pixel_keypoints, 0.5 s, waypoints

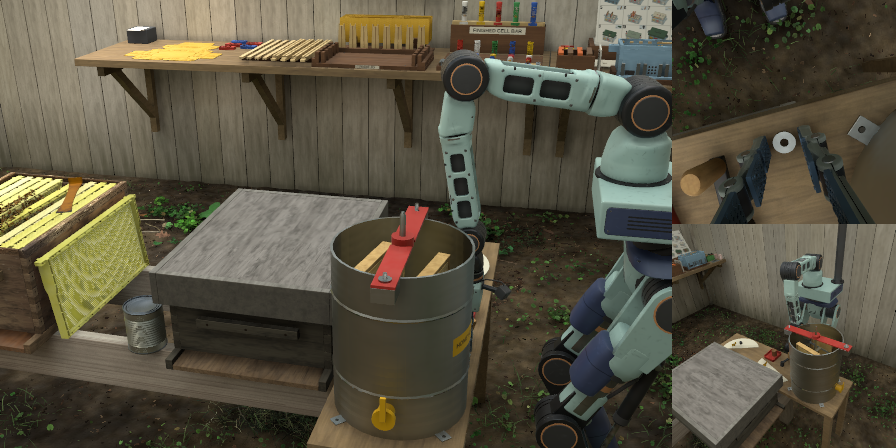R 299 286 1772, 3 92 39, -27 39 -88, 34. Base. Camera 1000, -2 -92 -40

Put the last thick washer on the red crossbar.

R630616501629677498626692503 B500500500
